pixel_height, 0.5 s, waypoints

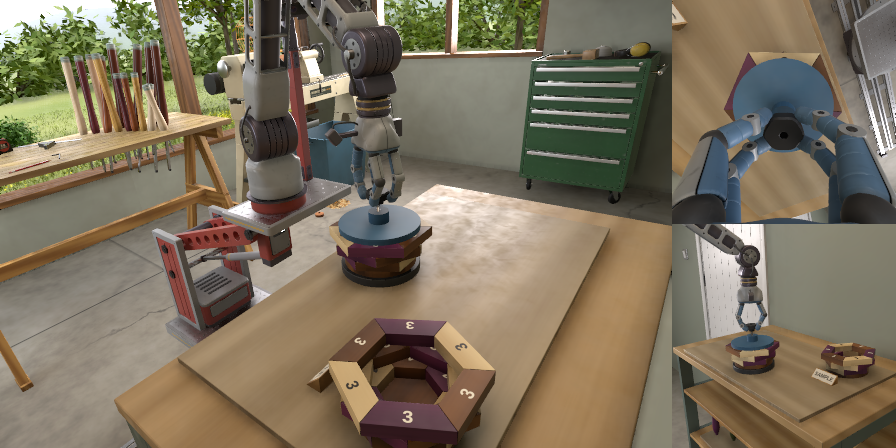R 53 300 744, 0 100 1, -38 -1 92, 24, tips 18 -20 146, 18 20 146, -18 21 146, -18 -21 146. Base. Camera 472, -4 43 90, 100 8 0

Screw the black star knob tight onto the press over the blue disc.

R376198162500500500486t500506498i500491497m500488496r500512496 B500500500
